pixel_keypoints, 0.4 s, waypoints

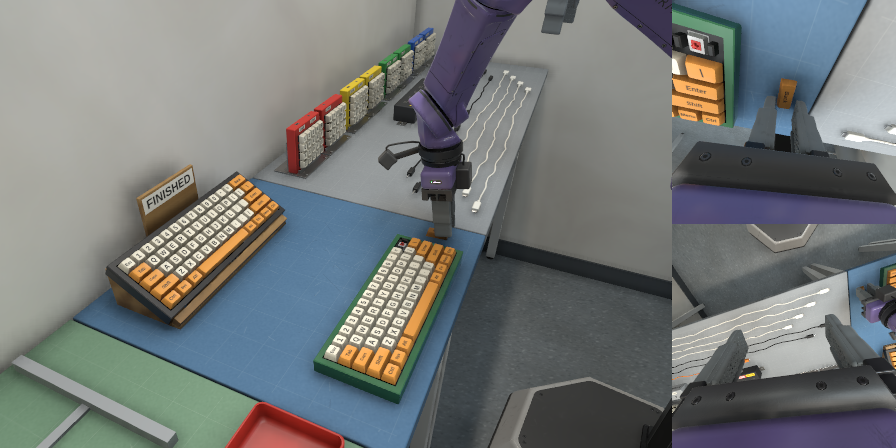R 377 -344 819, 0 83 56, -54 47 -70, 94. L 189 1 845, 16 85 50, 36 -52 77, 22. Camera 1320, 0 -83 -56

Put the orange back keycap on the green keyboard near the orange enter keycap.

R741106500728187500713205500 L602411503608494504604513504
